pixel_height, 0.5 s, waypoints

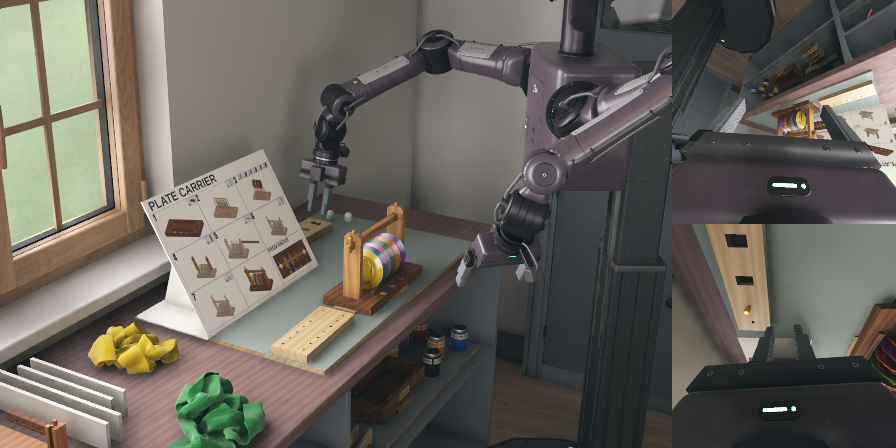R -44 850 2290, -15 98 -13, 88 7 -47, 27. L 292 733 1615, -14 82 55, -97 0 -25, 110. Base. Camera 973, 0 36 93, 100 0 0

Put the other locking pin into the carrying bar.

R296216083487550499500 L490275239 B500500500
